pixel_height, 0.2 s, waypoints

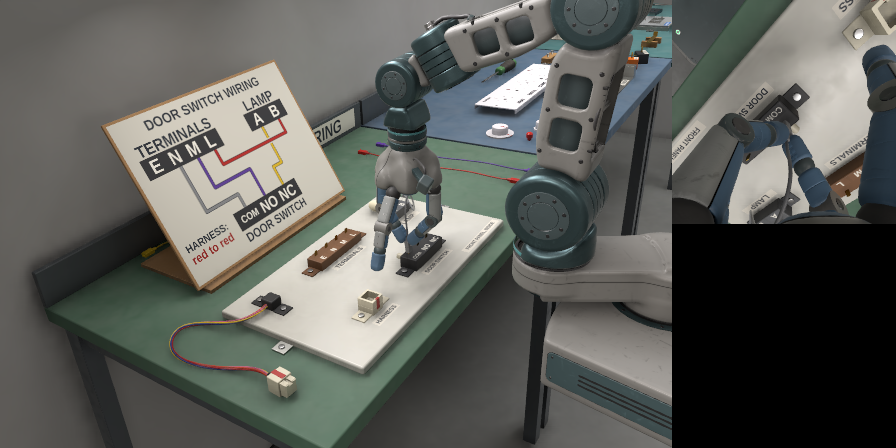R 79 528 936, -1 100 0, -81 -1 58, 0, tips 0 -7 156, 97 0 156, 0 11 158, -97 0 156. Base. Camera 601, -4 47 88, 100 8 0

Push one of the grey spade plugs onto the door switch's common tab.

R409240061499500499500t500517490i501500500m500472482r500500500 B500500500
